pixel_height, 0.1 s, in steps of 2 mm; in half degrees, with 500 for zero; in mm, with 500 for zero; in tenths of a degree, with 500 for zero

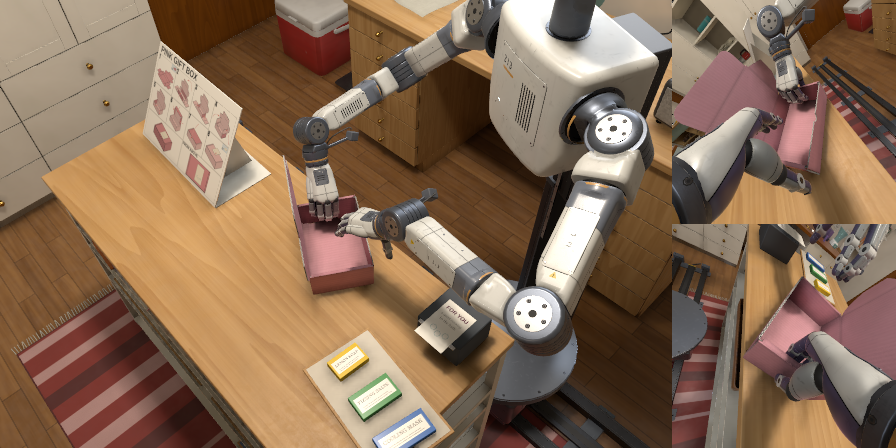R -101 1221 1069, -1 100 3, 20 4 -98, 4, tips 16 40 122, 21 59 124, 4 59 124, -13 59 121, -28 59 109. L -5 1108 870, -6 100 6, 70 9 -71, 96, tips 22 9 124, 21 -108 123, 4 -107 125, -13 -107 122, -28 -104 102. Base. Camera 2092, -6 77 64, 100 7 0

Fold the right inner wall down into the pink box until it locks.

R330210435500500500496t503525488i499486495m501491495r500498499l500500500 L368241492500500500467t556427475i505472482m500470490r498484493l494492494 B500500500
